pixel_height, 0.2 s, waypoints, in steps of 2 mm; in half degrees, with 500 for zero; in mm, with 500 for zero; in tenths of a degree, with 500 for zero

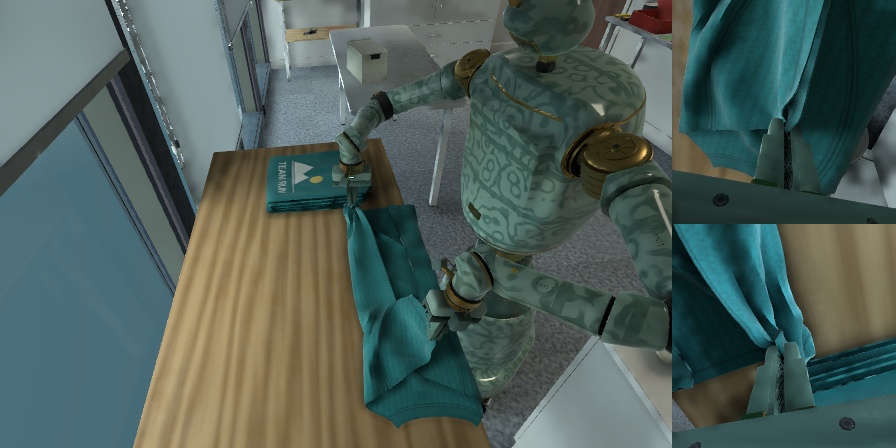R 19 748 918, 0 100 -1, -100 0 2, 3. L 182 734 440, -27 96 -4, 95 27 12, 3. Base. Camera 1617, -3 68 74, 100 4 0

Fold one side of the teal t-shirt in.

R350198438500502500501 L430331447501499495502 B500500500
